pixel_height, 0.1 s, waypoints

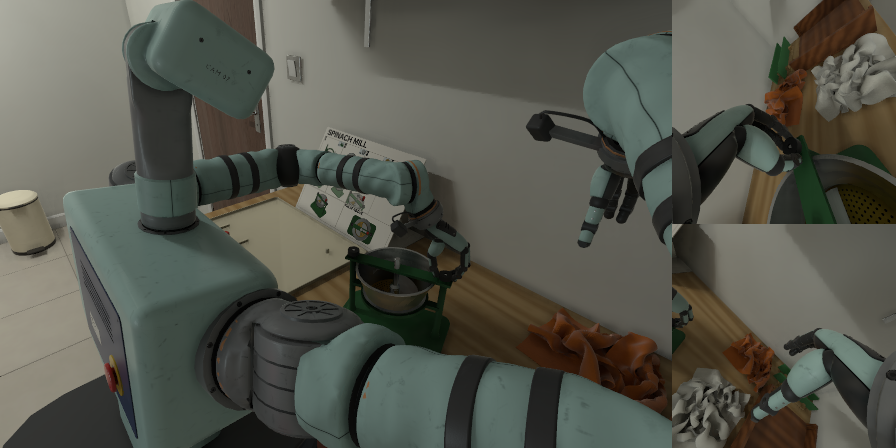R 323 233 406, 0 100 0, 75 0 66, 81, tips 13 -10 103, 18 89 104, 3 89 105. L 215 454 602, 0 100 1, -97 -1 24, 18, tips 13 -22 104, 18 -55 105, 3 -51 105. Base. Camera 629, 0 50 87, 100 0 0

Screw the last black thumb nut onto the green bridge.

R600225397500500500500 L445273175500588500486t500491498i500508498m501505498 B500500500
